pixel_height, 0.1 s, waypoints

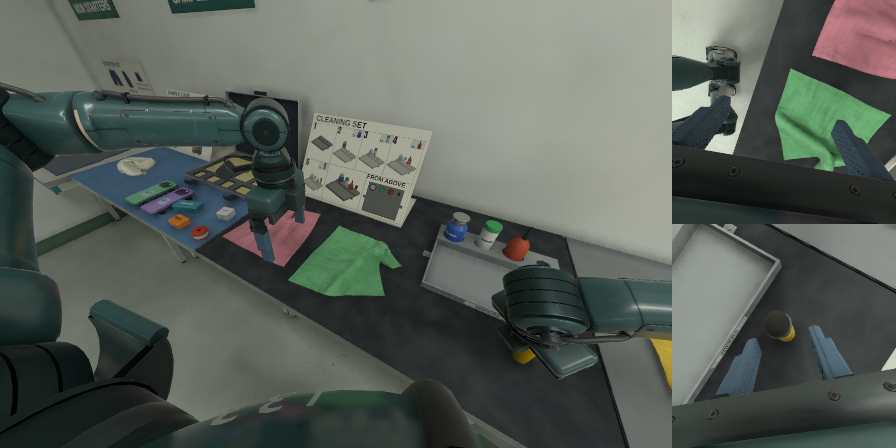R 334 396 164, 53 84 14, 25 0 -97, 53. L -101 303 333, -2 100 -1, 36 1 93, 110. Base. Camera 476, 0 64 77, 100 0 0

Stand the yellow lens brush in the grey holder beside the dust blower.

R533345055500500500500 L284233173500500499500 B500500500
